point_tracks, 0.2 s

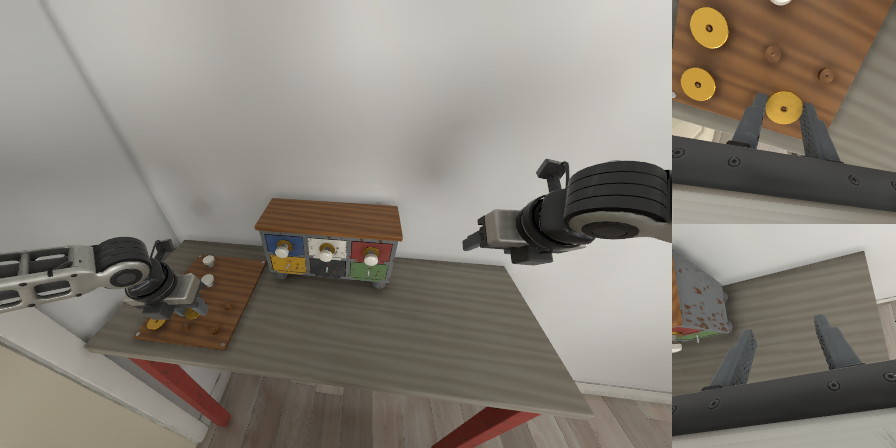R 282 41 421, 7 30 95, 99 7 -9, 62. L -318 190 506, 1 63 78, 100 -3 0, 36. Base. Camera 528, 0 -79 -62
0: (539.2, 226.2, 0.306)
1: (464.7, 243.3, 0.424)
2: (511.9, 246.8, 0.417)
10: (158.2, 285.9, 0.413)
11: (204.2, 308.2, 0.506)
12: (178.7, 309.0, 0.506)
base: (0.000, 0.000, 0.000)

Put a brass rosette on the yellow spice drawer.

0: (539.0, 226.2, 0.307)
1: (464.6, 243.3, 0.425)
2: (511.8, 246.8, 0.417)
10: (173.1, 295.4, 0.405)
11: (220.6, 301.7, 0.513)
12: (199.4, 302.7, 0.515)
